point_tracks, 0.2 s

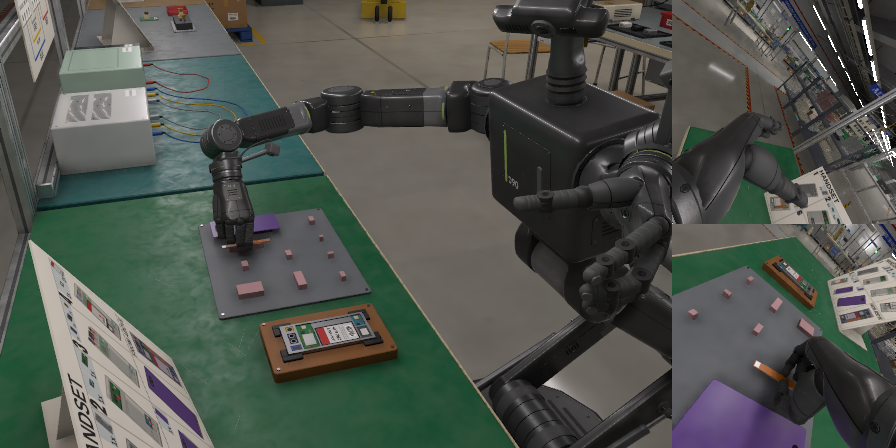R -185 47 1281, 1 88 48, 30 46 -84, 0, tips 17 35 106, 19 55 108, 7 43 71, -10 40 63, -22 39 57. L 200 13 565, -96 25 -14, -26 -56 79, 96, tips 15 12 123, 21 -106 124, 4 -106 125, -13 -107 122, -28 -104 102. Base. Camera 665, 0 -88 -48
0: (239.2, 192.9, 1.223)
1: (243.2, 243.5, 1.290)
2: (244.9, 248.3, 1.273)
3: (0.017, 0.035, 0.106)
4: (0.019, 0.055, 0.108)
5: (0.007, 0.043, 0.071)
6: (-0.010, 0.040, 0.063)
7: (-0.022, 0.039, 0.057)
10: (676.2, 205.3, 0.581)
11: (525.8, 203.1, 0.611)
12: (595.5, 278.3, 0.519)
13: (0.015, 0.012, 0.123)
14: (0.021, -0.106, 0.124)
15: (0.004, -0.106, 0.125)
16: (-0.013, -0.107, 0.122)
17: (-0.028, -0.104, 0.102)
base: (0.000, 0.000, 0.000)

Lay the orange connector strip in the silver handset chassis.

0: (239.0, 190.7, 1.221)
1: (243.0, 241.4, 1.287)
2: (244.7, 246.4, 1.270)
3: (0.017, 0.036, 0.105)
4: (0.019, 0.053, 0.107)
5: (0.007, 0.043, 0.070)
6: (-0.010, 0.041, 0.061)
7: (-0.022, 0.039, 0.056)
10: (676.1, 205.1, 0.582)
11: (525.8, 202.9, 0.611)
12: (595.4, 278.1, 0.519)
